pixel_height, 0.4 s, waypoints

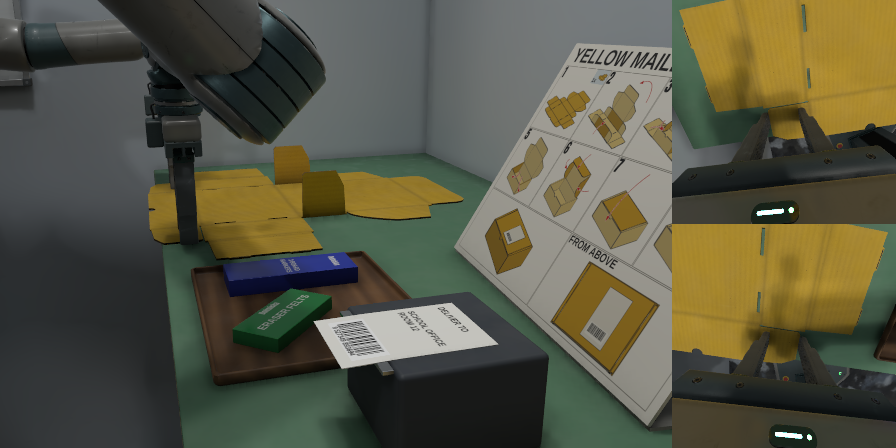R -214 277 913, -1 100 4, 26 5 -96, 52. L -302 276 1224, 2 100 -6, 27 -6 -96, 52. Base. Camera 290, 0 29 96, 100 1 0

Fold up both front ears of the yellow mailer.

R185211036514500504498 L175168037487500496498 B500500500
